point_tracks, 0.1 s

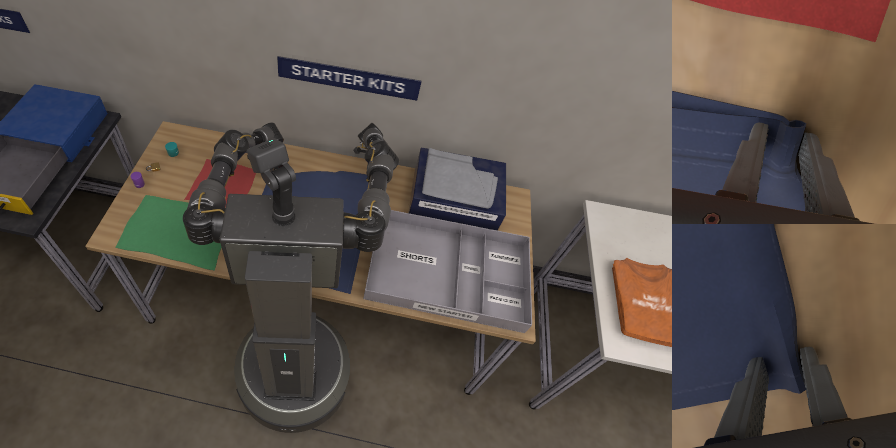R 163 -219 2218, -5 59 81, 20 -79 58, 27. L -290 -212 2186, -5 58 81, 20 -79 58, 27. Base. Camera 1681, 5 -58 -81
0: (373.4, 157.3, 2.121)
1: (369.7, 179.2, 2.204)
2: (371.3, 171.7, 2.232)
10: (269.4, 157.9, 2.089)
11: (272.4, 172.5, 2.200)
12: (269.6, 180.0, 2.173)
base: (0.000, 0.000, 0.000)

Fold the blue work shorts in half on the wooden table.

0: (373.2, 158.3, 2.122)
1: (369.6, 179.7, 2.207)
2: (371.0, 173.2, 2.231)
10: (269.1, 159.0, 2.090)
11: (271.9, 174.0, 2.199)
12: (269.4, 180.5, 2.175)
